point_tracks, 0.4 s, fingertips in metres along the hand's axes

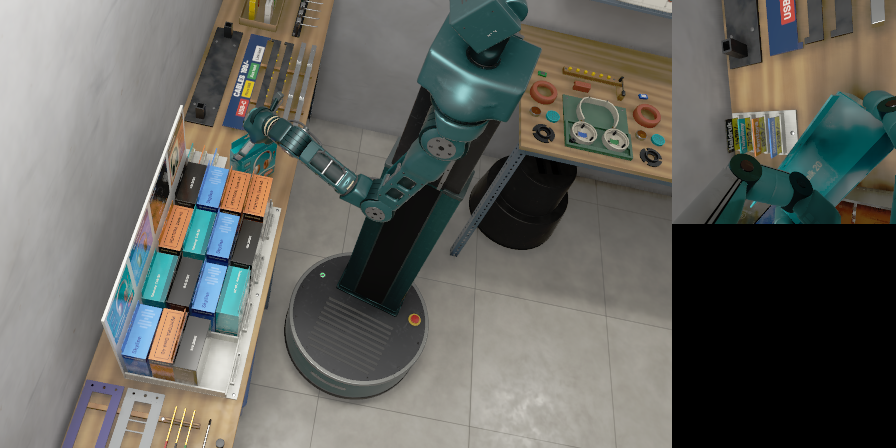R -244 -248 1785, -48 6 87, 48 85 21, 106, tips 0 27 99, 68 39 152, -68 39 152. Base. Camera 1594, 15 -50 -85
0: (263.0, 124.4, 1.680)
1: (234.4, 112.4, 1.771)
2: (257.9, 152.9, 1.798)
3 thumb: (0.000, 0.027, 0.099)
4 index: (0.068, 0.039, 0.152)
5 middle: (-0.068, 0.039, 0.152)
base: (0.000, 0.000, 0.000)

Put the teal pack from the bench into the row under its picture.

0: (264.9, 103.6, 1.611)
1: (236.5, 95.0, 1.705)
2: (258.0, 132.2, 1.727)
4 index: (0.060, 0.035, 0.155)
5 middle: (-0.060, 0.035, 0.155)
